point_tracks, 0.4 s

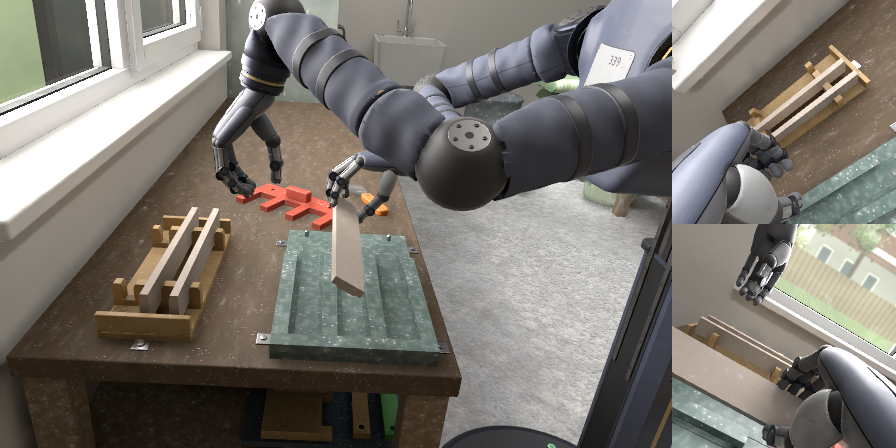R 21 -29 927, -55 82 17, -83 -51 -24, 39, tips 16 19 124, 20 73 126, 4 73 125, -13 73 122, -26 53 107. L -109 -65 784, 32 86 40, 95 -29 -14, 25, tips 15 -27 124, 21 -67 125, 4 -67 125, -12 -67 122, -28 -70 109. Base. Camera 1325, 6 -90 -42
0: (386.3, 147.9, 0.907)
1: (360.7, 214.8, 0.934)
2: (332.9, 197.2, 0.920)
3: (0.016, 0.019, 0.124)
4: (0.020, 0.073, 0.126)
5: (0.004, 0.073, 0.125)
6: (-0.013, 0.073, 0.122)
7: (-0.026, 0.053, 0.107)
10: (227.4, 100.6, 0.736)
11: (274.7, 173.8, 0.781)
12: (246.5, 183.0, 0.787)
13: (0.015, -0.027, 0.124)
14: (0.021, -0.067, 0.125)
15: (0.004, -0.067, 0.125)
16: (-0.012, -0.067, 0.122)
17: (-0.028, -0.070, 0.109)
base: (0.000, 0.000, 0.000)

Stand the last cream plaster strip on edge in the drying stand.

0: (376.2, 153.1, 0.906)
1: (329.1, 207.0, 0.922)
2: (313.1, 188.0, 0.907)
3: (0.018, 0.058, 0.110)
4: (0.020, 0.050, 0.119)
5: (0.004, 0.062, 0.122)
6: (-0.013, 0.067, 0.120)
10: (232.7, 98.8, 0.732)
11: (283.0, 170.5, 0.776)
12: (255.1, 181.0, 0.783)
13: (0.016, -0.026, 0.124)
15: (0.004, -0.066, 0.125)
16: (-0.012, -0.068, 0.122)
17: (-0.028, -0.069, 0.109)
